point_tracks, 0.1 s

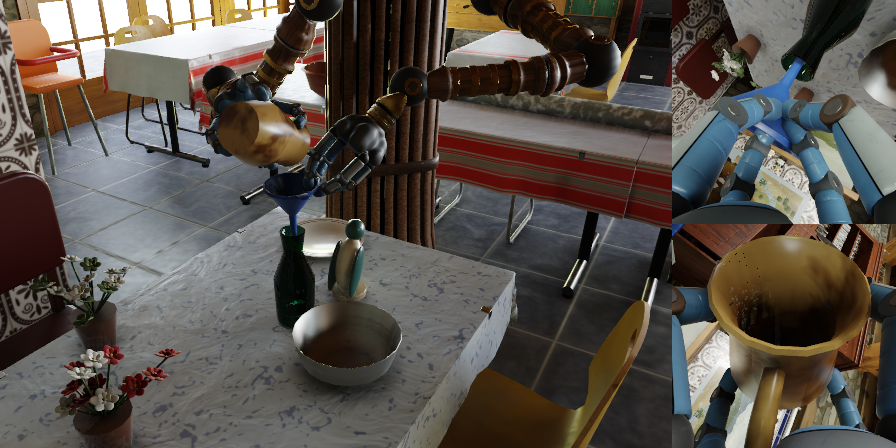R -132 -169 1113, 45 52 -73, -8 -79 -61, 119, tips 0 -62 177, 63 5 178, 3 77 179, -77 -6 179. L -38 -78 1247, -67 73 10, 65 52 55, 9, tips 0 9 177, 11 -3 179, 0 -19 181, -12 -2 179. Camera 816, 0 -89 -45
0: (244.2, 109.8, 1.201)
1: (270.6, 165.0, 1.155)
2: (259.7, 99.9, 1.071)
3: (0.000, -0.062, 0.177)
4: (0.063, 0.005, 0.178)
5: (0.003, 0.077, 0.179)
6: (-0.077, -0.006, 0.179)
10: (355.4, 144.0, 1.234)
11: (321.7, 190.1, 1.255)
12: (312.4, 182.4, 1.239)
13: (0.000, 0.009, 0.177)
14: (0.011, -0.003, 0.179)
15: (0.000, -0.019, 0.181)
16: (-0.012, -0.002, 0.179)

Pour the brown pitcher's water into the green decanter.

0: (239.3, 109.0, 1.187)
1: (268.7, 163.2, 1.150)
2: (253.7, 110.0, 1.063)
3: (0.000, -0.030, 0.168)
4: (0.009, 0.000, 0.157)
5: (0.000, 0.024, 0.165)
6: (-0.021, 0.000, 0.163)
10: (355.4, 144.0, 1.234)
11: (320.3, 188.8, 1.252)
12: (313.9, 183.5, 1.241)
13: (0.000, 0.008, 0.177)
14: (0.008, -0.004, 0.177)
15: (0.000, -0.010, 0.177)
16: (-0.008, -0.004, 0.177)
